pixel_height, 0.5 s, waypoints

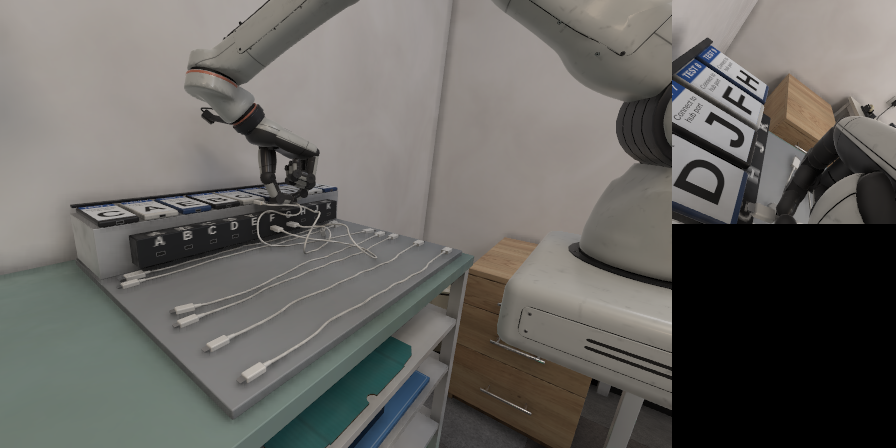R -89 158 714, 14 99 3, 77 -13 62, 0, tips 22 58 155, 26 74 157, 9 64 88, -14 62 78, -32 59 72. Base. Camera 254, 1 27 96, 100 -5 0

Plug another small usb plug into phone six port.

R291202097501500499501t503509496i502492496m500500500r500500499l501500500 B500500500
